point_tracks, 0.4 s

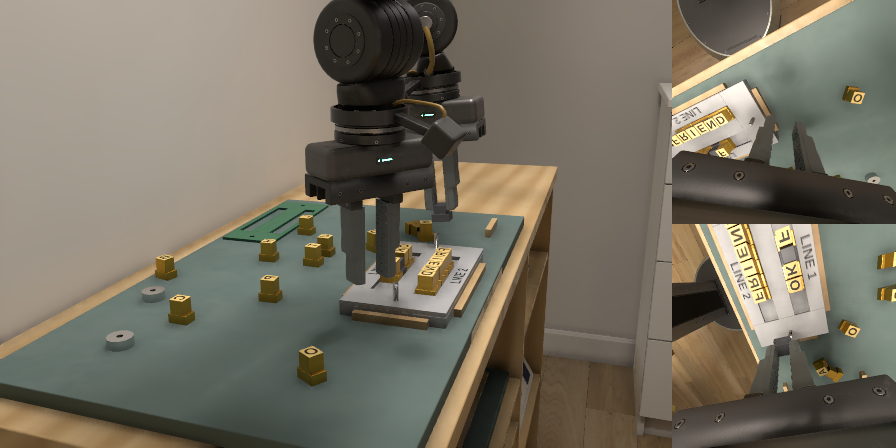R 129 -30 844, 12 96 25, -90 0 43, 15. L 33 40 652, 2 96 29, -86 16 -48, 23. Base. Camera 307, -3 -96 -28
0: (431.9, 99.8, 0.815)
1: (454.2, 198.0, 0.837)
2: (426.6, 198.5, 0.852)
10: (368.8, 139.9, 0.618)
11: (350.5, 270.1, 0.642)
12: (388.6, 261.4, 0.662)
base: (0.000, 0.000, 0.000)

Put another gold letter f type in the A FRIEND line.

0: (437.6, 114.2, 0.776)
1: (456.3, 216.6, 0.800)
2: (439.4, 217.3, 0.808)
10: (333.5, 156.9, 0.573)
11: (313.6, 289.1, 0.613)
12: (360.9, 292.6, 0.603)
